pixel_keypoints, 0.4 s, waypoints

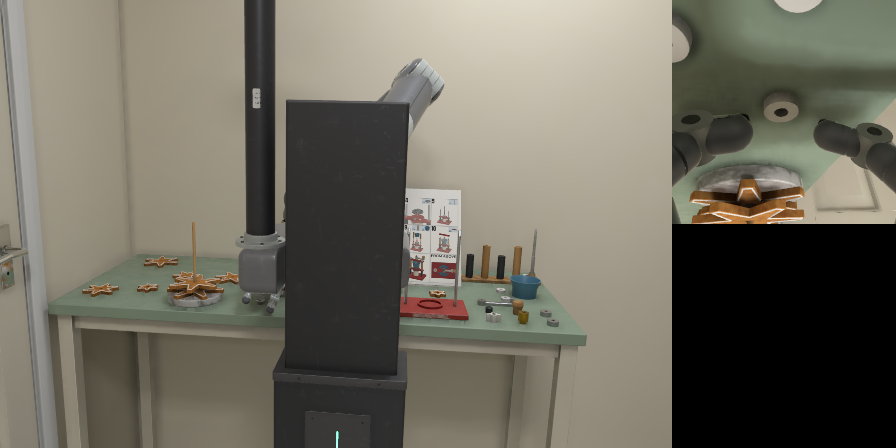R -197 186 1466, -42 90 6, 7 10 -99, 39, tips 0 -33 158, 30 124 157, 0 30 160, -30 122 159. Base. Camera 491, 2 -98 -19

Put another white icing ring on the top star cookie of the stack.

R442549501423608493423613509t500513500i500500500m500487500r500503497 B500500500
